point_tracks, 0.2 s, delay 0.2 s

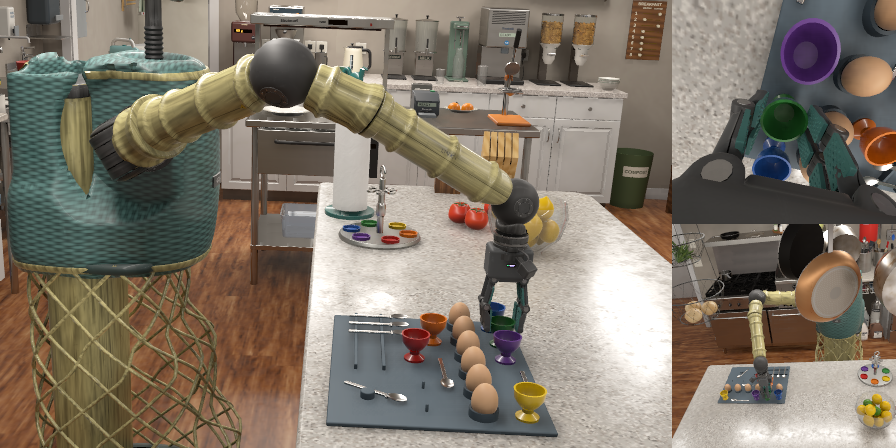R 316 181 1593, -5 96 28, -100 -4 -1, 48. Base. Camera 665, 4 -96 -28
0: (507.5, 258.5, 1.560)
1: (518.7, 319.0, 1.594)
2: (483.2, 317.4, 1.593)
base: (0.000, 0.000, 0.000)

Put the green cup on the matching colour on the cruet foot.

0: (508.0, 253.6, 1.558)
1: (516.9, 314.1, 1.592)
2: (485.9, 312.8, 1.591)
